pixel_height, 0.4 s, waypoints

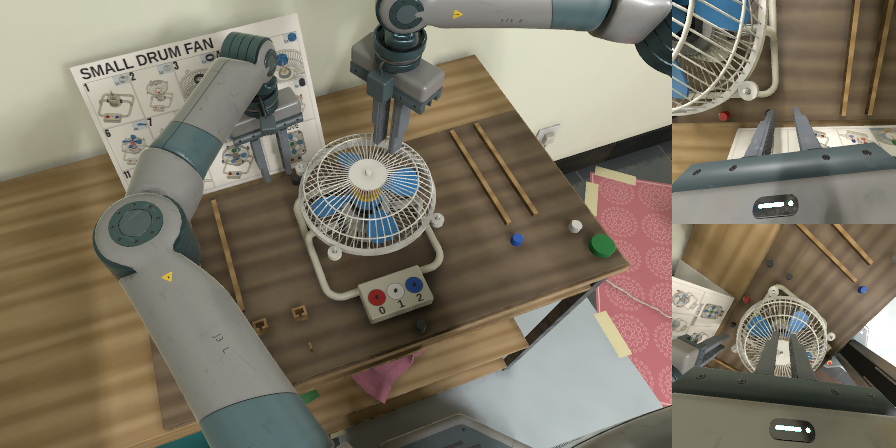R 70 615 527, -1 100 -1, 74 0 -67, 20. L -136 764 581, 4 100 -7, -90 1 -44, 33. Base. Camera 849, -2 86 51, 100 2 0

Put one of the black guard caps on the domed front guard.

R424120187497508503500 L292161067499494501500 B500500500
